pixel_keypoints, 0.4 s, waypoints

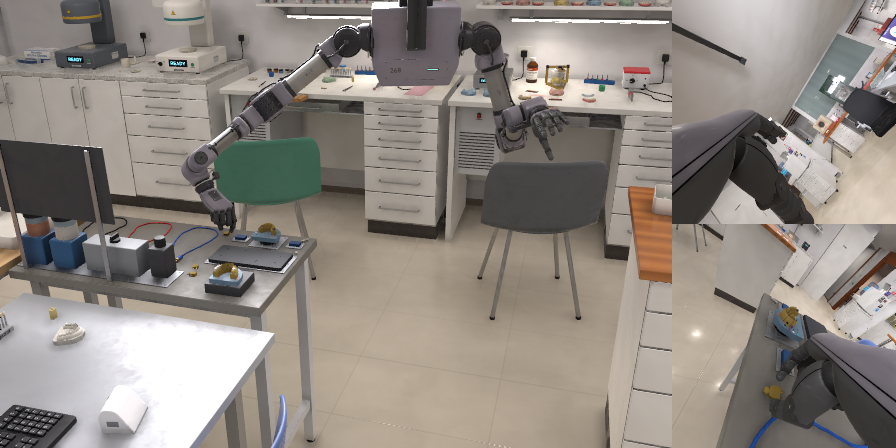R -367 14 2312, 4 92 40, 78 22 -59, 13, tips 15 27 124, 22 67 126, 5 43 74, -11 40 66, -27 37 59. L 575 -213 1882, 16 85 -51, 30 45 84, 96, tips 15 12 123, 26 -105 124, 5 -106 125, -16 -106 122, -40 -102 103. Base. Camera 958, -3 -91 -40

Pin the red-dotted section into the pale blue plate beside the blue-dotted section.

R386459502387508501393510504t500500500i500499500m500500500r500500500l500500500 L697330500712398500710363500i500500500m500500500 B500500500
